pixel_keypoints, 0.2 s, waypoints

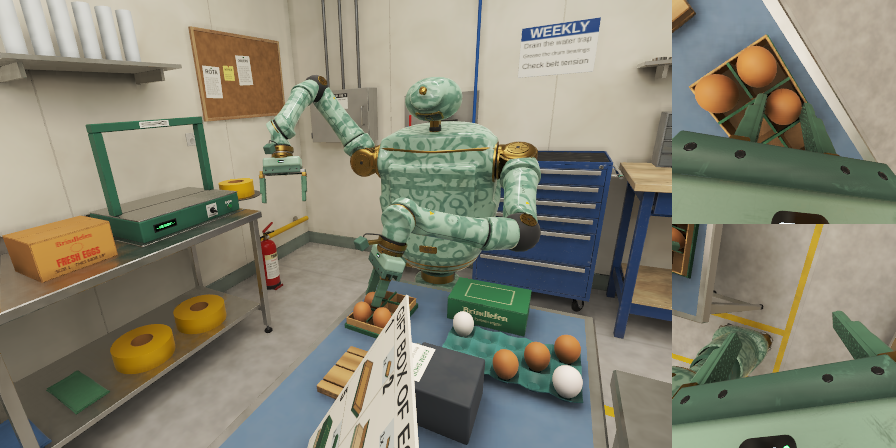R -156 -77 1087, 5 100 -2, -100 5 6, 110. L 92 178 889, -28 93 25, -19 -30 93, 41. Base. Camera 501, -6 -95 -31

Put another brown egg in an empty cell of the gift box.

R446401500 L552540500532596508541619492 B500500500
